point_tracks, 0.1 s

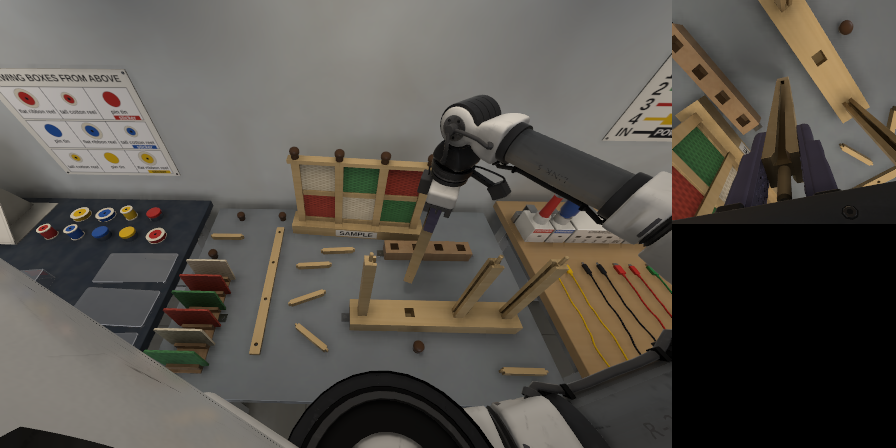R 202 -6 578, 0 66 75, -42 68 -60, 23. Base. Head 26 48. Camera 1454, 0 -67 -74
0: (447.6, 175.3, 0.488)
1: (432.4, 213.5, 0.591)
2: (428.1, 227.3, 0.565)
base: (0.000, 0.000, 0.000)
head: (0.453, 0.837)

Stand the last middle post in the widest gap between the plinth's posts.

0: (452.9, 186.5, 0.465)
1: (433.6, 227.9, 0.561)
2: (433.3, 235.2, 0.548)
